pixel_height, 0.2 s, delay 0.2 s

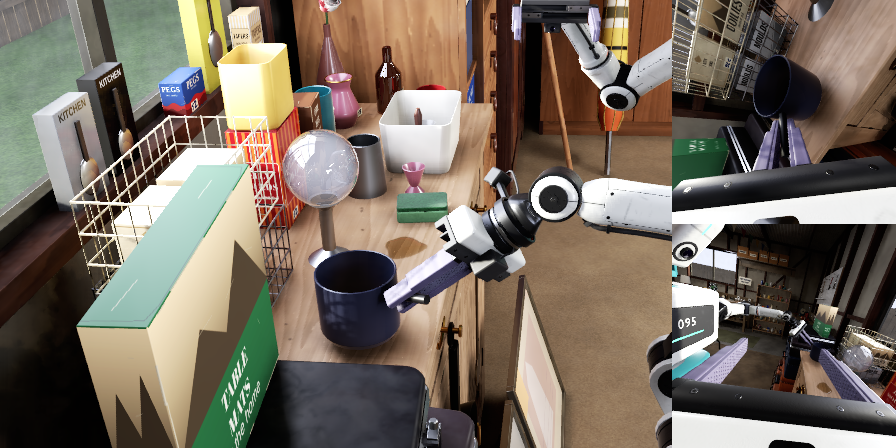R 370 433 1484, -20 7 -98, -98 -6 19, 128. L 31 624 929, -78 61 12, 60 68 42, 13. Camera 729, -4 47 88, 100 9 0

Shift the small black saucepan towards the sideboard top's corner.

R556032296 L402311091501500502487
